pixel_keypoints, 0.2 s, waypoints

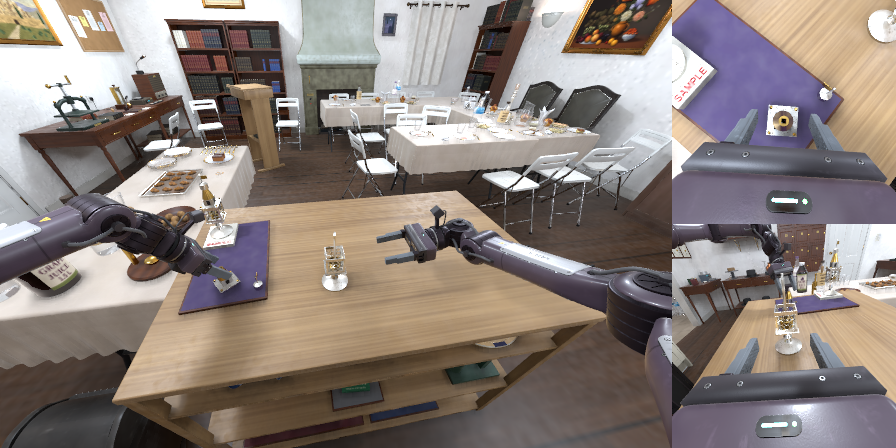R 136 70 624, -98 21 1, -12 -60 79, 74. L -324 119 624, 34 48 81, 72 42 -55, 74. Base. Camera 556, 0 -80 -61

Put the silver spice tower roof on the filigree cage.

R590522500 L351555540395589536380563533 B500500500
